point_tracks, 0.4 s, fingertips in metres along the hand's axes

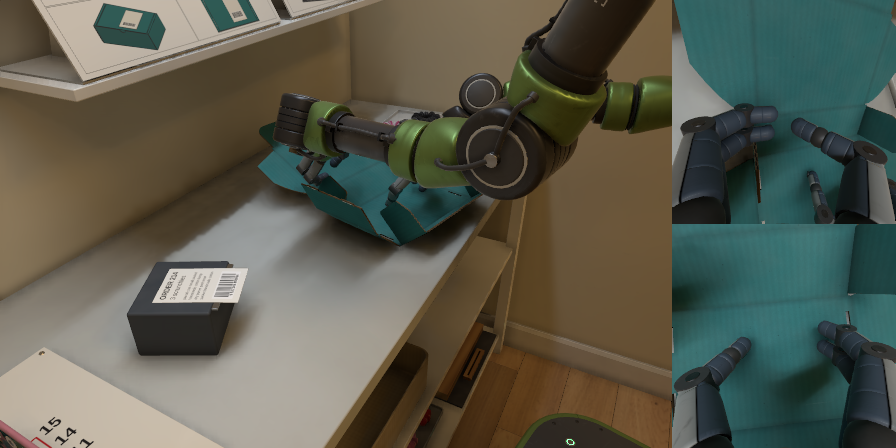R 140 -66 1053, -28 54 79, 70 -44 56, 73, tips 0 -46 145, 12 45 147, -12 45 147. L -16 -106 1027, -8 39 92, 78 -55 30, 14, tips 0 16 130, 12 -14 130, -12 -16 132. Base. Camera 1289, -4 -86 -51
0: (430.9, 150.9, 0.958)
1: (390.1, 199.9, 1.027)
2: (419.6, 180.8, 1.079)
3 thumb: (0.000, -0.046, 0.145)
4 index: (0.012, 0.045, 0.147)
5 middle: (-0.012, 0.045, 0.147)
10: (331.0, 134.9, 0.917)
11: (333.5, 164.1, 1.032)
12: (319.8, 173.2, 1.022)
13 thumb: (0.000, 0.016, 0.130)
14 index: (0.012, -0.014, 0.130)
15 middle: (-0.012, -0.016, 0.132)
base: (0.000, 0.000, 0.000)

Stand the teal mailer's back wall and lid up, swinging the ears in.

0: (431.3, 156.2, 0.963)
1: (391.0, 205.5, 1.031)
2: (421.5, 184.8, 1.085)
3 thumb: (0.000, -0.050, 0.145)
5 middle: (-0.012, 0.047, 0.147)
10: (356.4, 142.0, 0.880)
11: (351.9, 167.1, 0.998)
12: (338.2, 175.8, 0.988)
13 thumb: (0.000, 0.016, 0.129)
14 index: (0.012, -0.015, 0.131)
15 middle: (-0.012, -0.014, 0.130)
